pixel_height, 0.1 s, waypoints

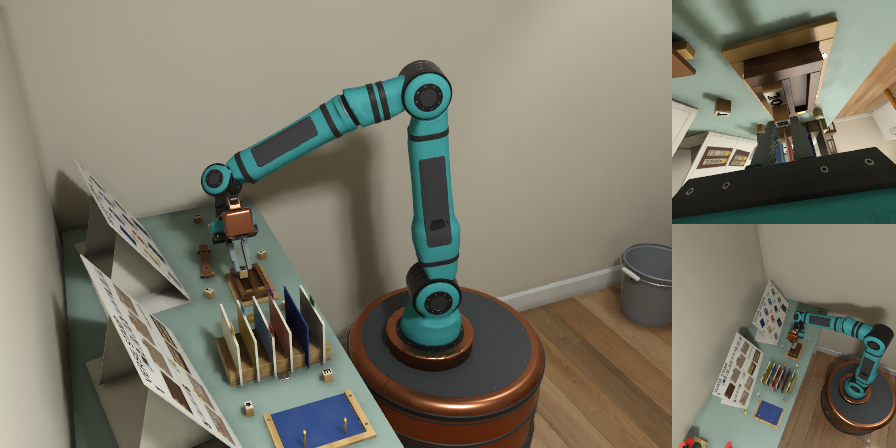R -234 895 1334, 26 72 -64, 93 0 37, 19. Camera 960, 0 50 86, 100 1 0

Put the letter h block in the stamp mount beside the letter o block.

R242268056500500500481
